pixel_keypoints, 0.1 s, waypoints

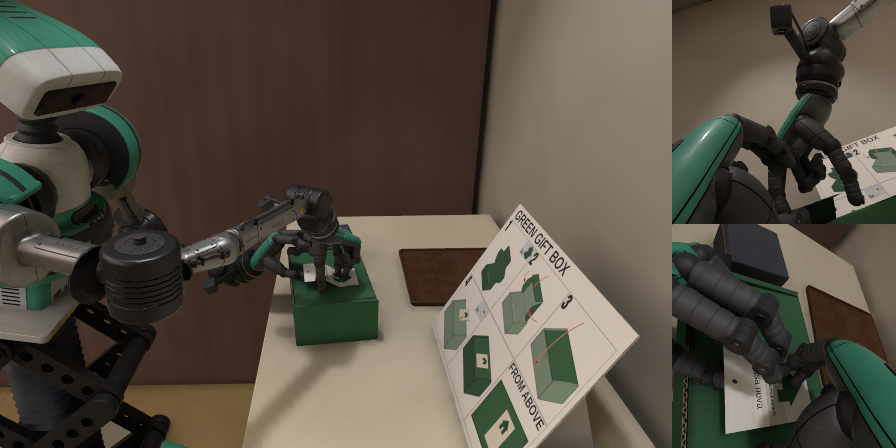R -8 108 1078, 2 94 35, 47 -31 83, 66, tips 15 9 125, 24 91 125, 5 89 125, -10 40 66, -22 39 59. L -54 75 1091, 91 30 -29, -19 92 36, 38, tips 16 -17 123, 24 -71 125, 7 -70 125, -10 -41 62, -22 -39 58. Base. Camera 626, -1 -92 -39

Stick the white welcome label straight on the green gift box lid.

R494504506483600505502577501t500500500i500496500m503498502r500500500l500499501 L418526503466574504471532502t498504500i501499500m500500500r500500501l500500501 B500500500
